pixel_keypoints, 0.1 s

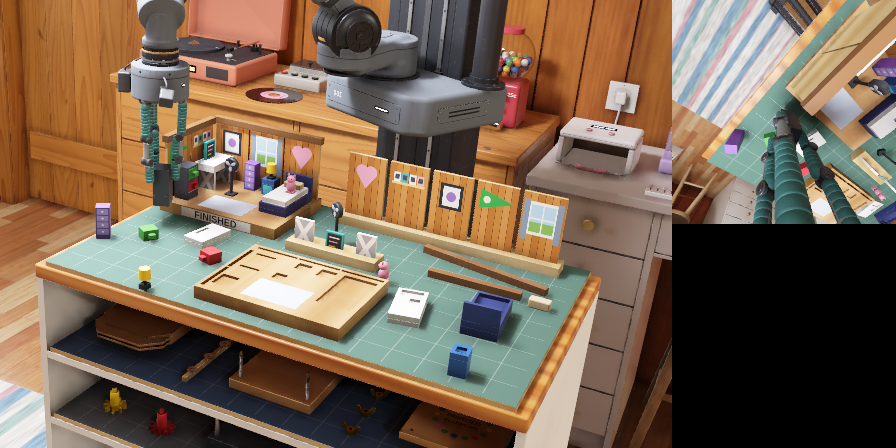R -319 -96 1662, -8 92 38, 51 -29 81, 39. Base. Camera 681, 7 -92 -38

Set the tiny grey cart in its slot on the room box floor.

R332321477326427477338413478 B500500500
